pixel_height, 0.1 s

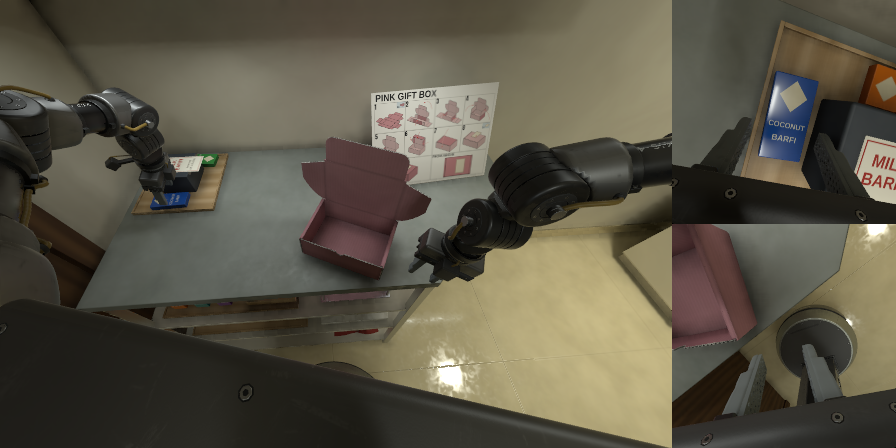R 192 506 234, -20 98 8, 90 21 -37, 40. L -534 579 540, -27 96 7, -12 -10 99, 68. Base. Head 11 54. Camera 649, 0 81 58, 100 0 0

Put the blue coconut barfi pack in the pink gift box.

R423271143 L167194050500500500500 B500500500 E499500
